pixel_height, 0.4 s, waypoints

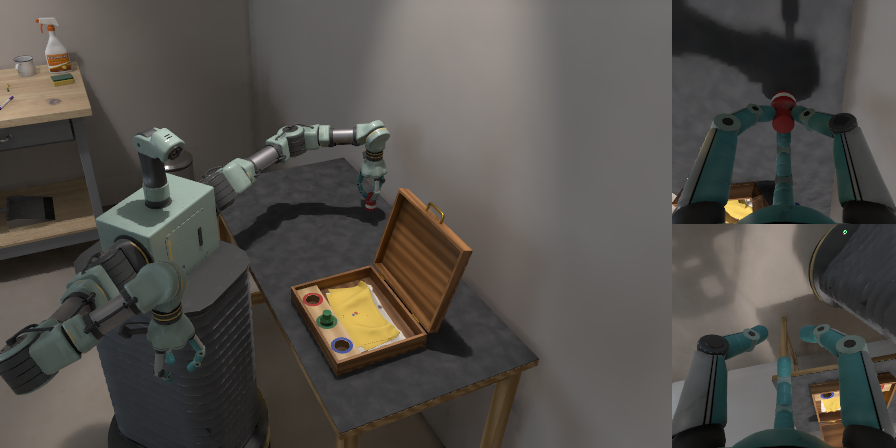R -317 996 900, 0 100 0, 35 0 94, 42, tips 0 -29 147, 25 15 147, -25 15 147. L 156 1116 1820, 0 100 0, 71 0 70, 21, tips 0 19 146, 17 -10 146, -15 -9 146. Base. Camera 1217, 1 56 83, 100 -3 0

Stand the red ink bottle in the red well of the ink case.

R176366221500500500501t500500500i501500500m500500500 L365195138500500500485t500494498i493505497m506504497 B500500500
